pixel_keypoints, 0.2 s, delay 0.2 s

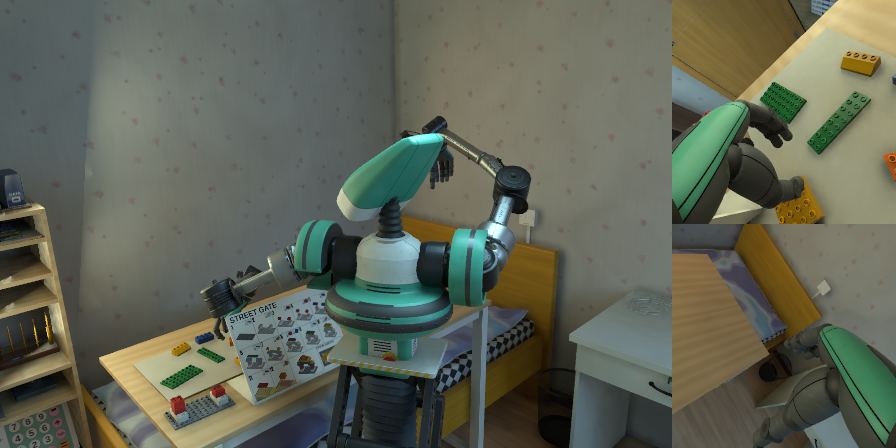R 341 -143 1840, 5 96 27, 35 -27 90, 96, tips 15 -12 123, 21 106 124, 4 106 125, -13 107 122, -28 104 102. L -368 379 1872, 3 96 29, 85 -18 50, 44, tips 15 -17 124, 24 -76 125, 7 -76 125, -10 -40 66, -22 -39 60. Base. Camera 971, -4 -96 -27

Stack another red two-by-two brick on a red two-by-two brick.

R598384500 L396620514408661516389671511t500500500i500500500r500500499l500500500 B500500500
